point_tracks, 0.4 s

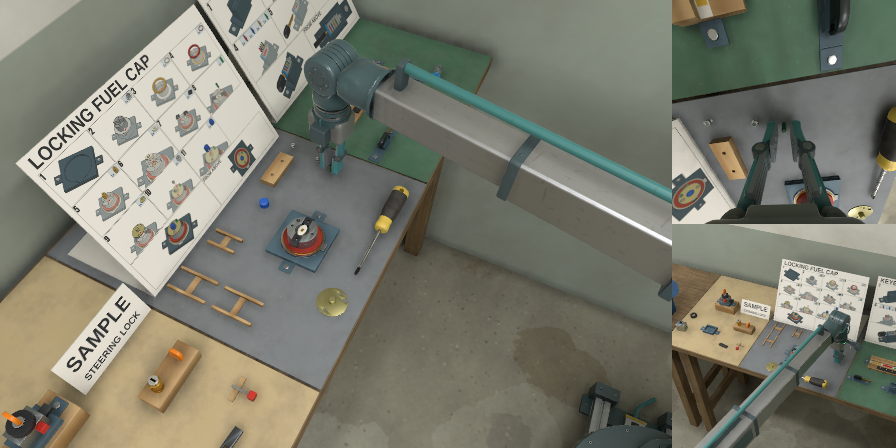R -9 -121 1069, -1 58 81, 83 46 -31, 15. Base. Camera 828, 1 -58 -81
0: (330.8, 116.0, 0.971)
1: (322.9, 157.5, 1.074)
2: (337.9, 165.2, 1.063)
base: (0.000, 0.000, 0.000)

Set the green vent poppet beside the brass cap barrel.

0: (331.0, 117.2, 0.973)
1: (323.0, 158.5, 1.077)
2: (337.9, 166.2, 1.066)
